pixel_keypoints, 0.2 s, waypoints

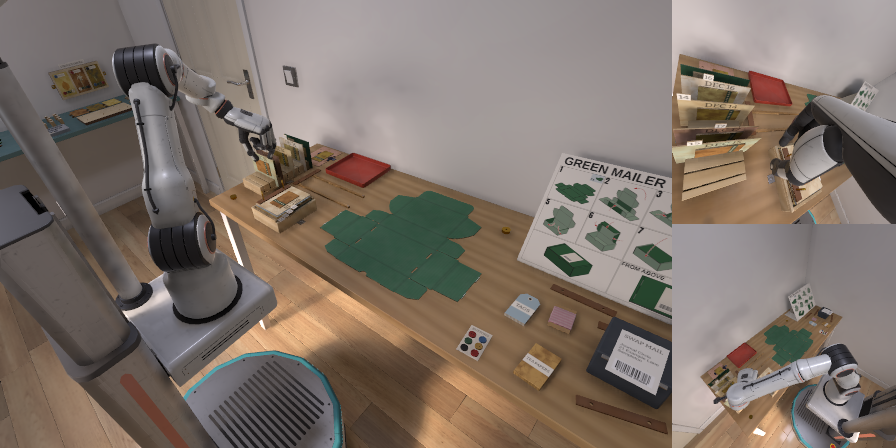R -261 -246 1323, 12 80 59, 99 -16 2, 14, tips 22 40 177, 22 90 178, 9 62 106, -14 57 94, -30 55 85. Base. Camera 749, -10 -79 -60

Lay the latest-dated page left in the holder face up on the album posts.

R419343513424391512430389515t500510500i501494500m500500501r500500500l500500500 B500500500
